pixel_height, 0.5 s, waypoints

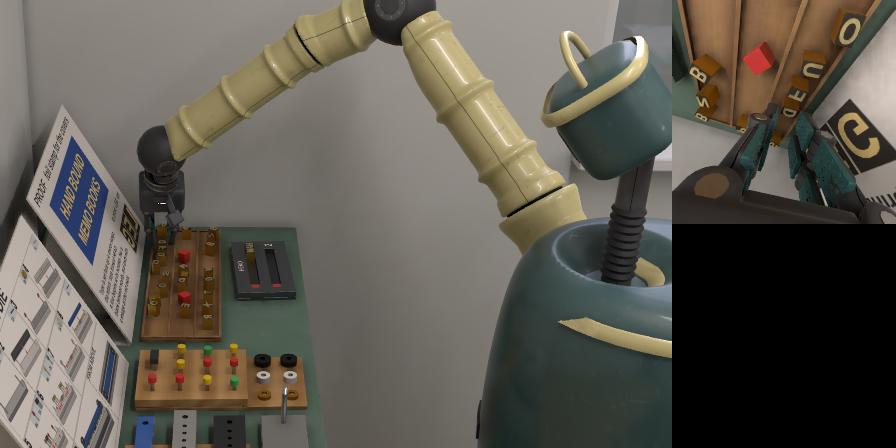R -279 947 1902, -8 89 46, -98 0 -17, 23. Base. Camera 997, 2 43 90, 100 -5 0

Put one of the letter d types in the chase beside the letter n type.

R160225056500500500477
